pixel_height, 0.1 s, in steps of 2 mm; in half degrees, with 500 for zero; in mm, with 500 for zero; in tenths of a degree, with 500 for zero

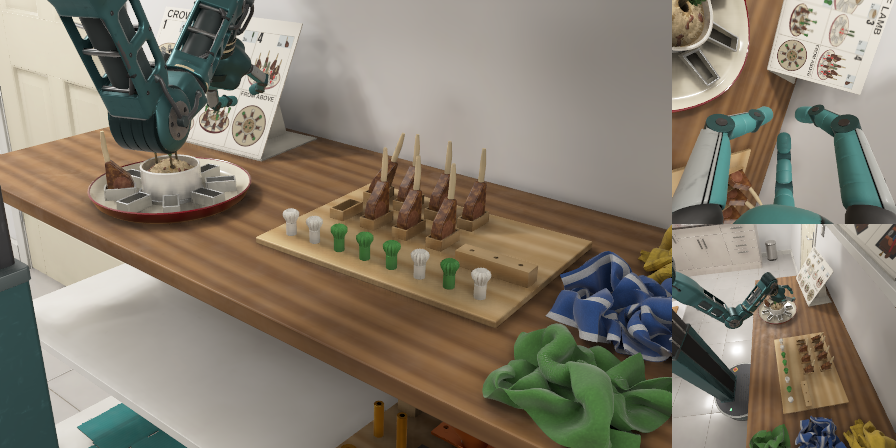R -175 351 1416, 16 59 79, 58 -71 41, 31, tips 0 -24 153, 21 12 153, -20 12 152. Base. Camera 1415, 0 40 92, 100 1 0

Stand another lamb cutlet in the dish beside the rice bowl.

R264086533503472472500i500499500m500500500 B500500500
